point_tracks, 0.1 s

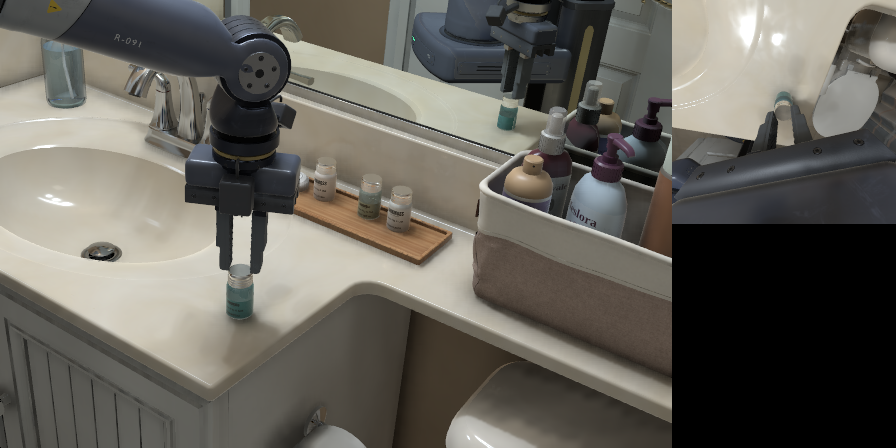R -102 37 936, -8 86 50, 99 12 -5, 22. Camera 578, 7 -86 -50
0: (243.1, 156.7, 0.876)
1: (221.1, 254.9, 0.937)
2: (259.5, 259.5, 0.935)

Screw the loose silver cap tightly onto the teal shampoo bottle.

0: (242.9, 157.0, 0.876)
1: (225.3, 255.7, 0.937)
2: (255.0, 259.3, 0.935)
